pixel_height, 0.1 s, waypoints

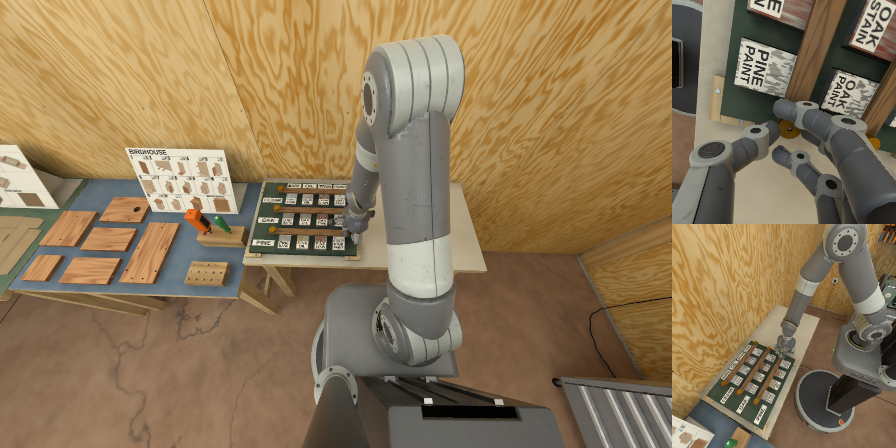R 70 810 430, -2 100 8, -20 -8 98, 23, tips 0 -16 175, 30 -3 173, 0 30 179, -30 -3 172. Base. Camera 879, 0 87 50, 100 0 0

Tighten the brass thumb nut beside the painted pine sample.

R352230069501499500501t500500499i500504500m500502500r500504500 B500500500
